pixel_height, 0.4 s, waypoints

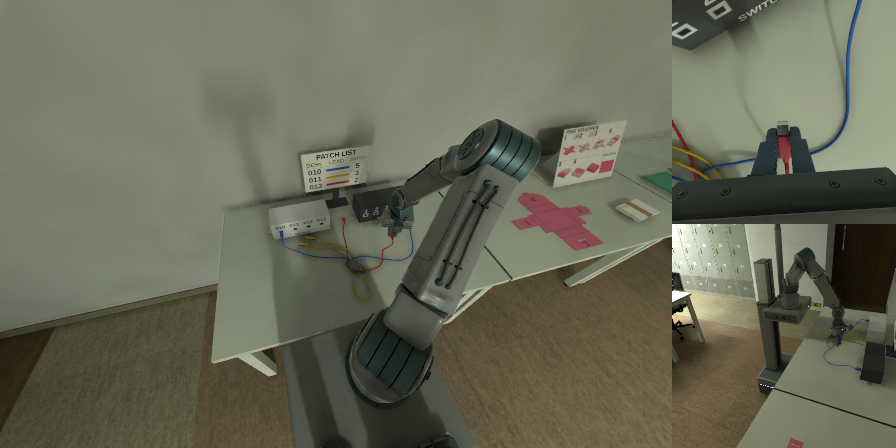R 231 720 572, 1 99 11, 99 0 -12, 13. Base. Camera 812, 0 76 65, 100 0 0

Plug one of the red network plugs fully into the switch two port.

R381220065498459501498 B500500500
